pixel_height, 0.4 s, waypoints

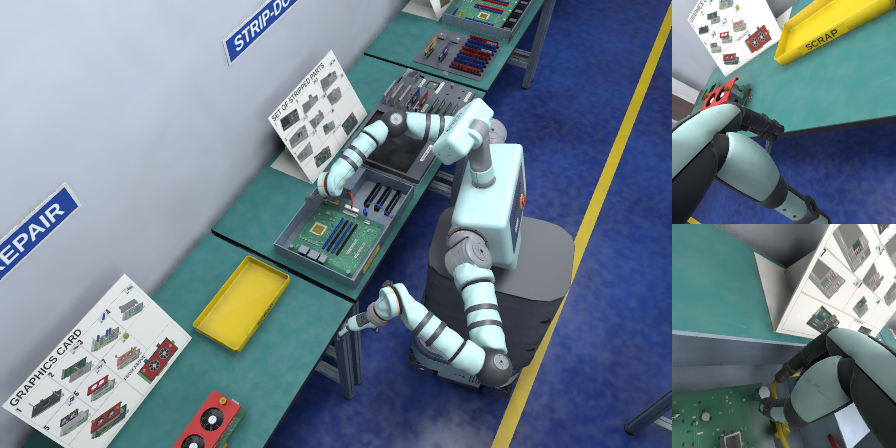R -130 1460 1197, 0 100 0, -22 0 97, 11, tips 12 23 104, 12 55 105, 5 37 62. L -21 1399 651, 0 100 0, 98 0 18, 81, tips 13 10 103, 18 -89 104, 3 -90 105. Base. Camera 1511, -5 80 59, 100 6 0

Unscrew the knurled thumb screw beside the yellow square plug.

R324197044500500500501t500500500i499500500m500499500 L358332113500500500500 B500500500
